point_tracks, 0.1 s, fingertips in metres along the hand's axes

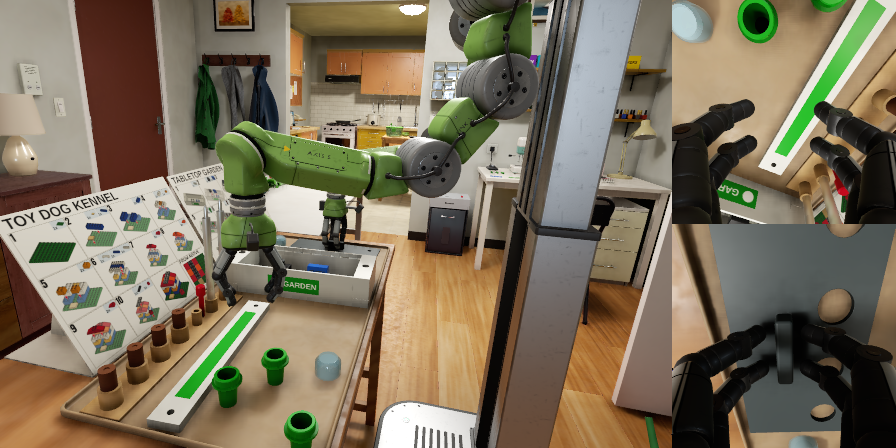R -5 60 1261, -3 96 28, -28 26 -92, 29, tips 18 -23 146, 18 23 146, -18 23 146, -18 -23 146. L -154 123 703, -3 96 29, -96 5 -26, 51, tips 18 34 147, 18 -34 147, -18 -33 146, -18 34 146. Base. Camera 453, 3 -96 -29
0: (334.7, 205.5, 1.226)
1: (335.6, 239.1, 1.283)
2: (331.2, 243.8, 1.238)
3 thumb: (0.018, -0.023, 0.146)
4 index: (0.018, 0.023, 0.146)
5 middle: (-0.018, 0.023, 0.146)
6 ring: (-0.018, -0.023, 0.146)
10: (247.7, 227.8, 0.669)
11: (229.5, 292.9, 0.694)
12: (269.7, 289.3, 0.712)
13 thumb: (0.018, 0.034, 0.147)
14 index: (0.018, -0.034, 0.147)
15 middle: (-0.018, -0.033, 0.146)
16 ring: (-0.018, 0.034, 0.146)
base: (0.000, 0.000, 0.000)

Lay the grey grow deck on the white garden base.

0: (334.7, 205.6, 1.226)
1: (335.5, 239.2, 1.283)
2: (331.1, 243.9, 1.238)
3 thumb: (0.018, -0.021, 0.147)
4 index: (0.018, 0.022, 0.146)
5 middle: (-0.018, 0.022, 0.146)
6 ring: (-0.018, -0.022, 0.146)
10: (247.8, 227.8, 0.668)
11: (229.6, 292.9, 0.694)
12: (269.8, 289.4, 0.712)
14 index: (0.018, -0.034, 0.146)
16 ring: (-0.018, 0.033, 0.146)
